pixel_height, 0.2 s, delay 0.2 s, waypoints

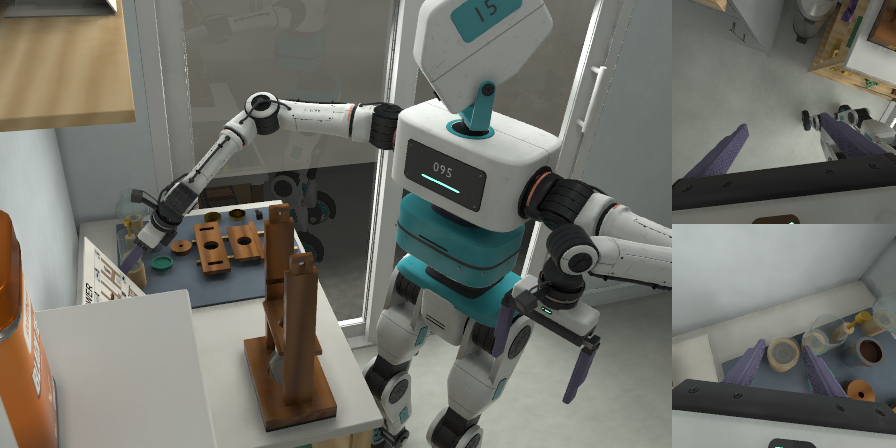R -470 954 1260, -58 80 13, 21 0 98, 66. L 382 775 755, 0 100 0, -69 0 72, 128. Base. Camera 1042, 3 54 84, 100 -5 0

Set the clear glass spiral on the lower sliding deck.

R130259089499501500484 L532370267 B500500500
